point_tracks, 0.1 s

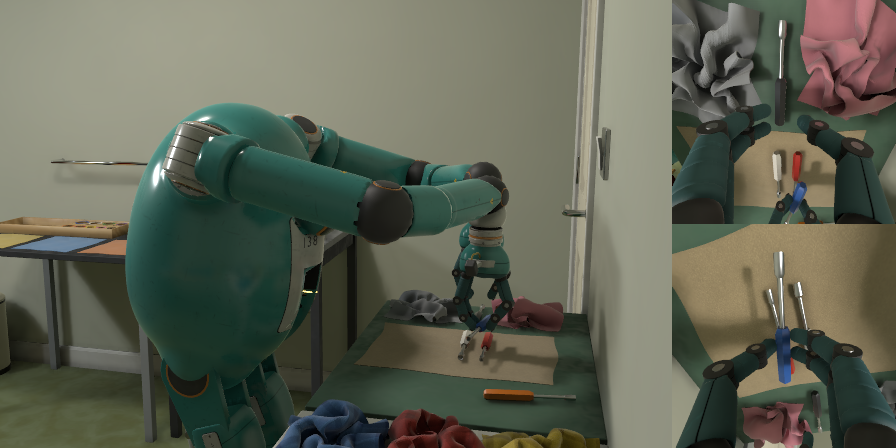R 269 180 1371, -1 98 18, -89 -8 45, 13, tips 0 -16 145, 12 14 146, -12 14 147. L 300 140 1548, 1 99 17, 95 5 -32, 28, tips 0 23 145, 12 -22 147, -12 -22 146. Base. Camera 1299, -1 -98 -17
0: (483.9, 257.0, 1.350)
1: (490.1, 321.9, 1.364)
2: (472.6, 319.3, 1.378)
3: (0.000, -0.016, 0.145)
4: (0.012, 0.014, 0.146)
5: (-0.012, 0.014, 0.147)
10: (480.7, 233.8, 1.527)
11: (491.0, 291.4, 1.540)
12: (467.5, 289.6, 1.555)
13: (0.000, 0.023, 0.145)
14: (0.012, -0.022, 0.147)
15: (-0.012, -0.022, 0.146)
base: (0.000, 0.000, 0.000)

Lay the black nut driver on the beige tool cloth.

0: (481.2, 256.4, 1.364)
1: (484.0, 320.0, 1.381)
2: (473.3, 318.8, 1.388)
3: (0.000, -0.004, 0.140)
4: (0.012, 0.005, 0.143)
5: (-0.012, 0.003, 0.143)
10: (479.4, 234.9, 1.537)
11: (490.2, 292.0, 1.550)
12: (466.9, 290.4, 1.565)
13: (0.000, 0.024, 0.145)
14: (0.012, -0.022, 0.146)
